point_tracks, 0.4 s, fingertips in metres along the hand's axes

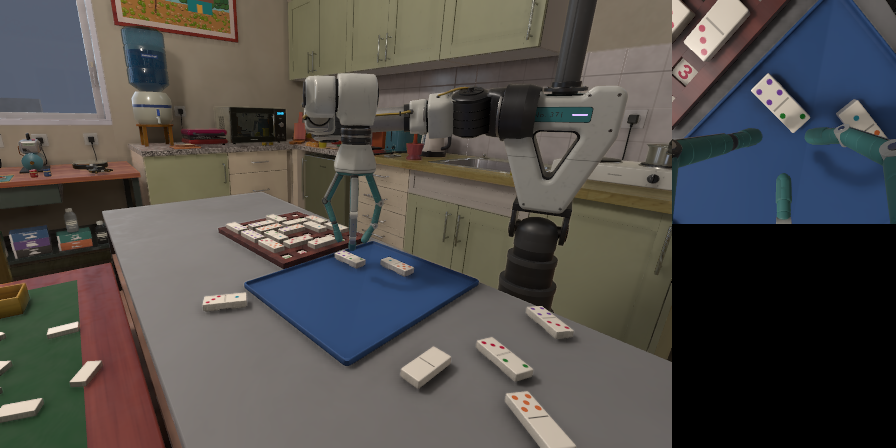R 35 35 733, -2 95 31, 85 18 -50, 47, tips 0 -31 200, 26 15 199, -26 15 200. Base. Camera 330, 2 -95 -30
0: (353.2, 184.0, 0.697)
1: (337.9, 236.0, 0.750)
2: (365.2, 242.3, 0.716)
3 thumb: (0.000, -0.031, 0.200)
4 index: (0.026, 0.015, 0.199)
5 middle: (-0.026, 0.015, 0.200)
base: (0.000, 0.000, 0.000)

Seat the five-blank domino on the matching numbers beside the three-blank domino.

0: (390.4, 197.7, 0.586)
1: (368.2, 258.7, 0.634)
2: (404.5, 264.7, 0.612)
5 middle: (-0.025, 0.014, 0.199)
